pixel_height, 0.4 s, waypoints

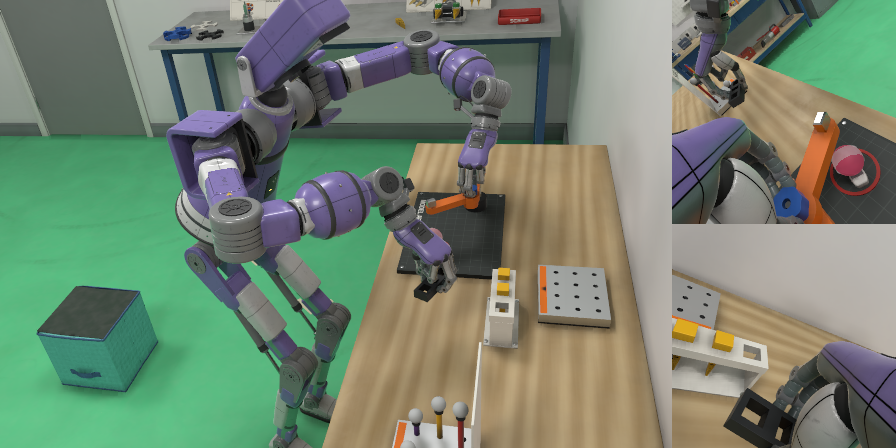R 101 828 1014, 0 100 0, 75 0 -66, 26, tips 15 25 124, 25 66 125, 6 67 125, -10 43 56. L 229 806 1321, 3 100 3, 49 -4 87, 22, tips 16 -29 124, 23 -67 125, 6 -66 124, -10 -43 56. Base. Camera 970, -6 55 83, 99 12 0

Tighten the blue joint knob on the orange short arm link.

R433280142500500500485t502526491i498486495m500488495r500500500 L470187164504599503485t501464483i498519493m500518491r500500500 B500500500
